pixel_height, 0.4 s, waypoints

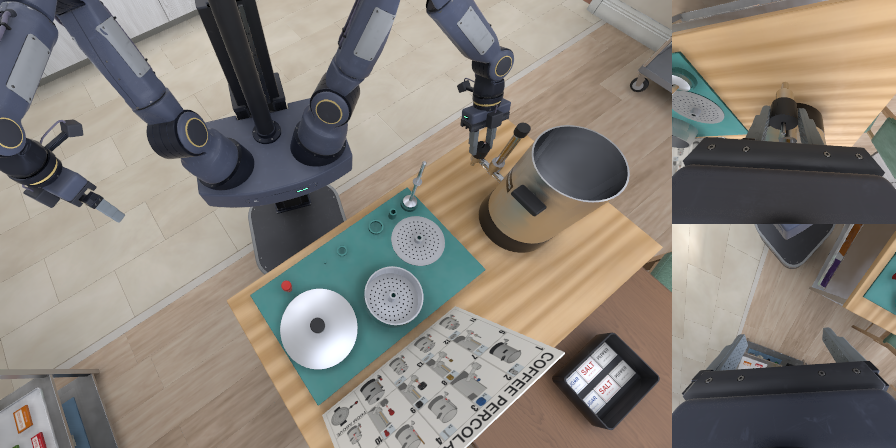R -514 579 305, 0 100 0, 91 0 -41, 110. L 375 752 558, 15 91 -38, 93 0 37, 39. Base. Camera 872, -3 91 40, 100 3 0

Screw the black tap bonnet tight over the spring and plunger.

R093204293 L481146120500597500462 B500500500
